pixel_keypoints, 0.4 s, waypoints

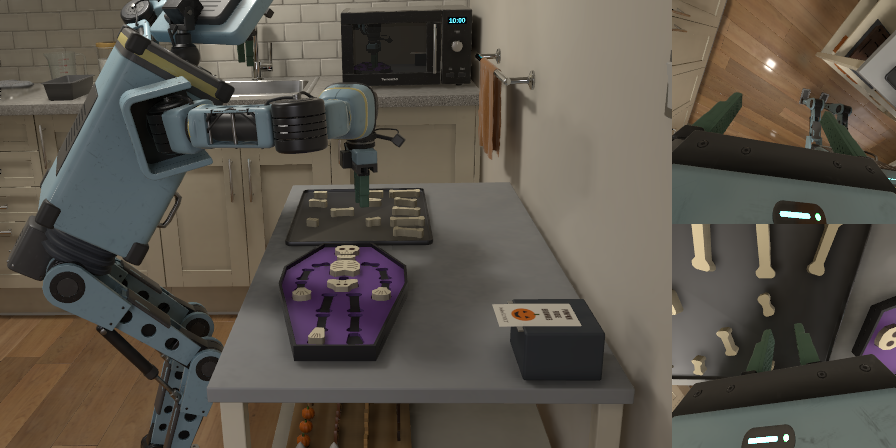R 59 -55 1713, 3 95 30, 20 29 -94, 30. L -268 -487 2272, 3 95 31, 32 29 -90, 110. Base. Camera 555, -3 -95 -31

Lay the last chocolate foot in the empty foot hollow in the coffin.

R532365588534433585532441588 L407193500414258500405252500 B500500500
